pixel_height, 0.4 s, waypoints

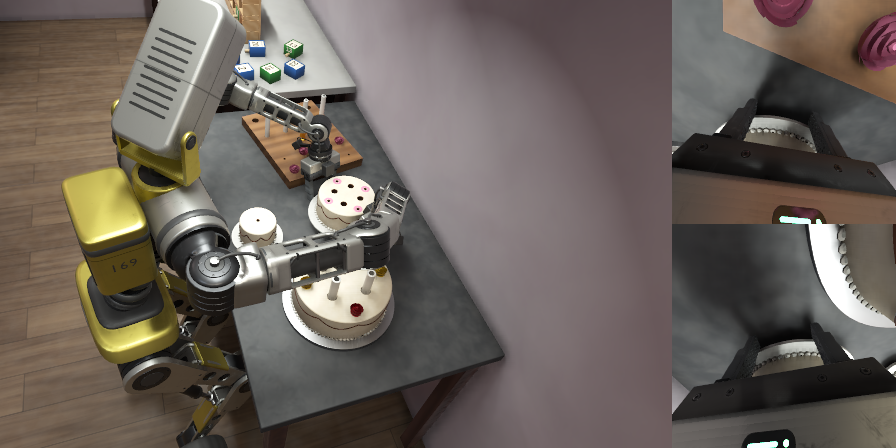R 233 1036 884, -15 97 18, -78 0 -63, 72. L 102 1038 1043, 14 97 -19, 77 1 64, 72. Base. Camera 1062, 11 74 66, 99 -14 0

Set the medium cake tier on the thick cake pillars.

R371211165502507502499 L329166164498508498499 B500500500
